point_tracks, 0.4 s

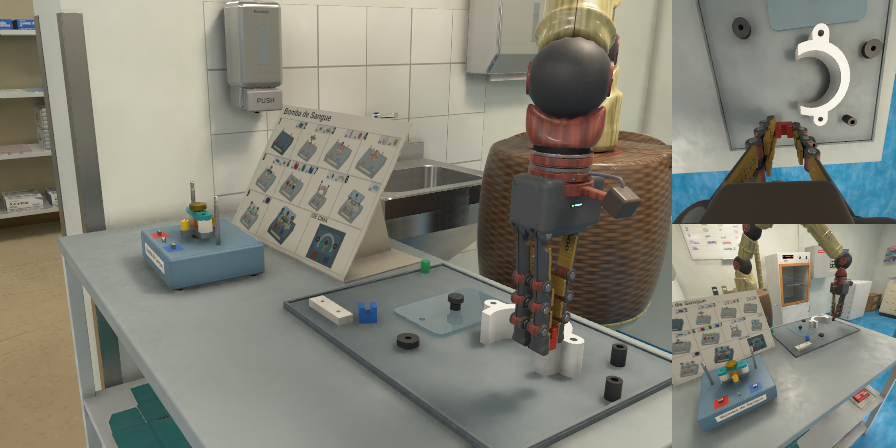R 237 118 718, 0 96 27, 86 -14 49, 25. Camera 401, 0 -96 -28
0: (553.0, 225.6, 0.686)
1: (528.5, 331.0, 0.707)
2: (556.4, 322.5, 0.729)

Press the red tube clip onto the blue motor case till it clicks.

0: (475.1, 184.6, 0.733)
1: (460.8, 284.2, 0.757)
2: (477.2, 277.4, 0.778)
